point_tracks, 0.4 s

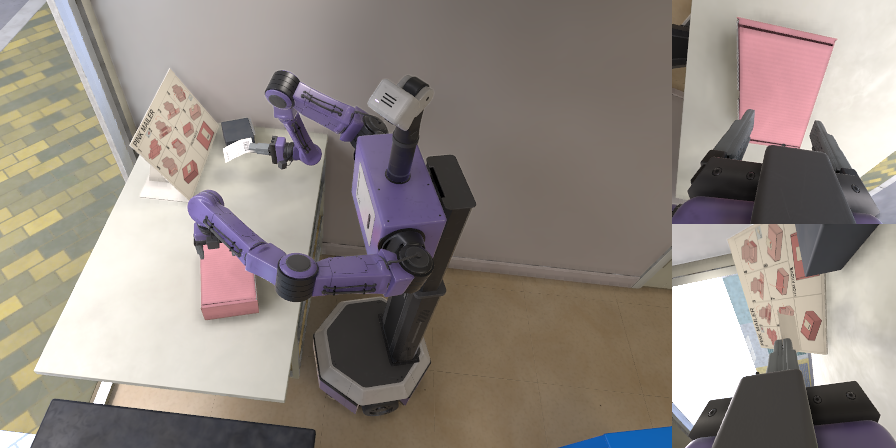R -302 -276 1780, -99 -11 10, 1 61 79, 0. L -349 82 1448, -5 61 79, -98 11 -14, 81. Base. Camera 1394, 5 -61 -79
0: (284.1, 150.1, 1.768)
1: (251.3, 144.9, 1.772)
2: (252.1, 149.0, 1.788)
10: (210.4, 226.2, 1.353)
11: (199.2, 252.7, 1.440)
12: (233.9, 248.7, 1.455)
base: (0.000, 0.000, 0.000)

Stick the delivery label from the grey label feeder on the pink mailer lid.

0: (273.6, 172.5, 1.694)
1: (239.6, 166.7, 1.700)
2: (240.6, 170.7, 1.716)
10: (210.3, 226.2, 1.353)
11: (199.1, 252.8, 1.440)
12: (233.9, 248.8, 1.455)
